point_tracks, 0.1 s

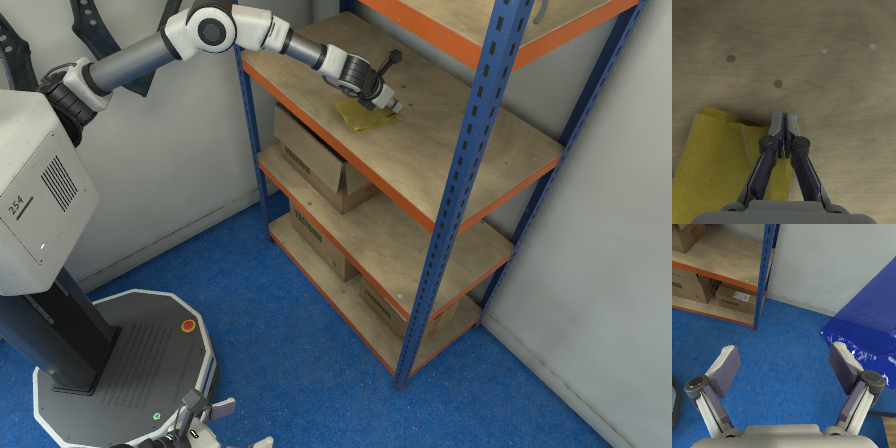R -141 333 797, 69 -5 72, 69 33 -65, 96. L 156 -312 1258, 55 13 83, 60 63 -49, 0. Camera 1763, 1 -63 -78
0: (184.6, 450.4, 0.711)
1: (231.7, 402.6, 0.834)
2: (271.8, 444.2, 0.759)
10: (372.4, 88.1, 1.158)
11: (396.9, 106.7, 1.253)
12: (391.8, 102.8, 1.263)

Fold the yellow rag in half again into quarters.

0: (184.5, 450.4, 0.711)
1: (231.7, 402.6, 0.834)
2: (271.7, 444.2, 0.759)
10: (372.4, 89.0, 1.161)
11: (397.9, 108.0, 1.253)
12: (392.8, 104.3, 1.264)
